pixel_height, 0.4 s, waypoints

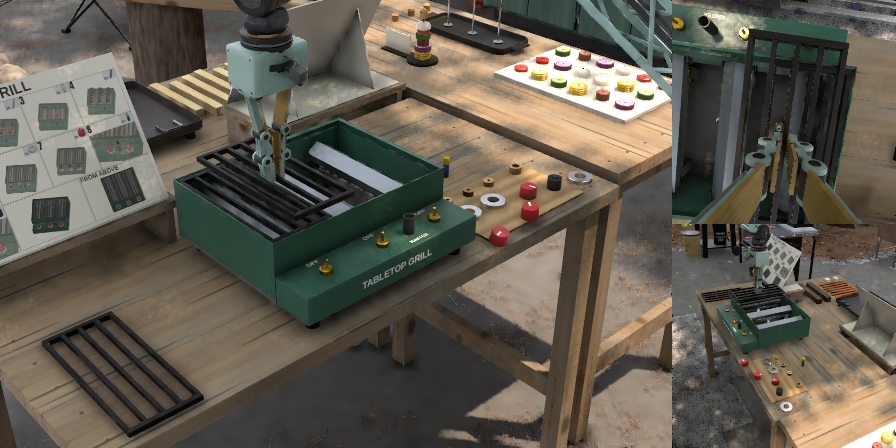R -130 830 1600, -1 100 0, -76 -1 -65, 7. Base. Camera 1043, -1 51 86, 100 2 0

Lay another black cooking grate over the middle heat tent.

R303150208501500499493 B500500500
